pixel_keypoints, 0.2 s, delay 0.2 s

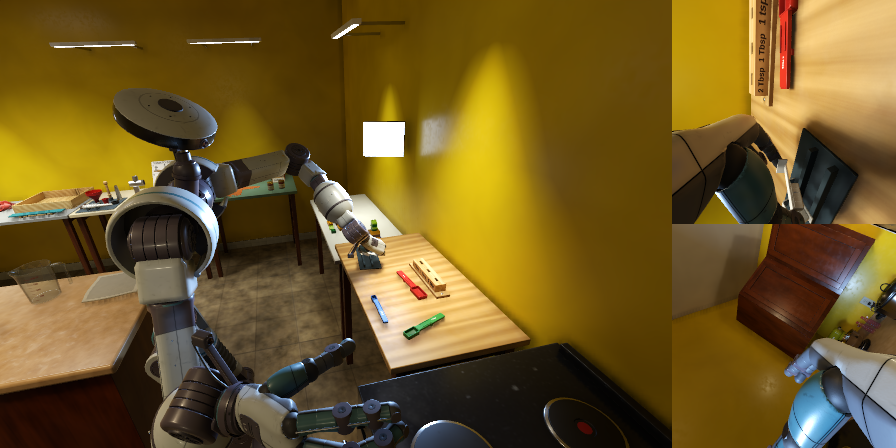R 33 195 398, 92 -32 22, 28 17 -94, 119, tips 21 -14 152, 30 130 154, 6 130 155. L 167 136 1523, -10 29 95, -98 -17 -5, 44, tips 22 -13 153, 21 -101 155, 9 -55 79. Base. Camera 818, -5 -91 -41

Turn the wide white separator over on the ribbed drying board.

R434793500t500500500 L538524507528540500538541500t500491500i501509500m500499499 B500500500
